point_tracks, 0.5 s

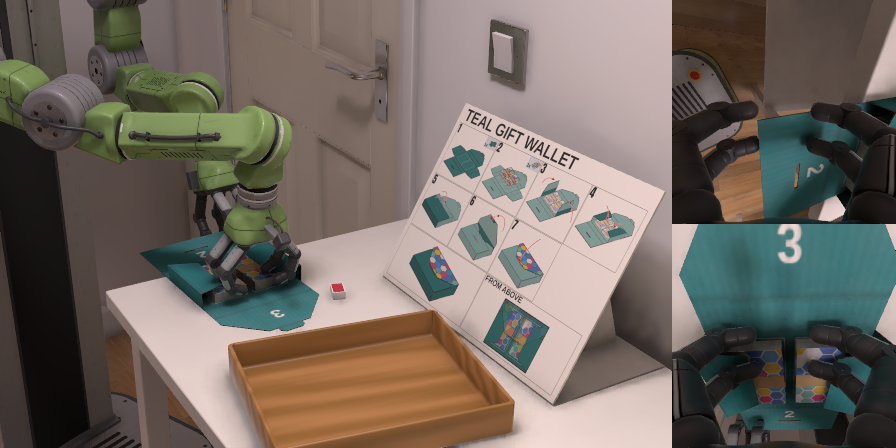R -127 94 1600, -7 86 51, -84 23 -50, 44, tips 18 -30 131, 18 30 130, -18 30 131, -18 -30 131. L -184 32 1799, 21 97 9, 51 -3 -86, 43, tips 18 30 131, 18 -30 131, -18 -30 130, -18 30 131. Base. Camera 747, -1 -91 -41
0: (255.4, 216.7, 1.539)
1: (270.9, 278.3, 1.616)
2: (234.4, 289.0, 1.584)
3: (0.018, -0.030, 0.131)
4: (0.018, 0.030, 0.130)
5: (-0.018, 0.030, 0.131)
6: (-0.018, -0.030, 0.131)
10: (213.3, 173.7, 1.788)
11: (236.6, 240.9, 1.771)
12: (221.2, 241.5, 1.826)
13: (0.018, 0.030, 0.131)
14: (0.018, -0.030, 0.131)
15: (-0.018, -0.030, 0.130)
16: (-0.018, 0.030, 0.131)
base: (0.000, 0.000, 0.000)

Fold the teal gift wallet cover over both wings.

0: (255.1, 218.0, 1.540)
1: (270.7, 279.6, 1.617)
2: (234.2, 290.3, 1.585)
5: (-0.018, 0.031, 0.132)
6: (-0.018, -0.033, 0.132)
10: (221.3, 156.2, 1.755)
11: (250.9, 223.3, 1.756)
12: (227.6, 224.2, 1.801)
13: (0.018, 0.029, 0.130)
15: (-0.018, -0.029, 0.131)
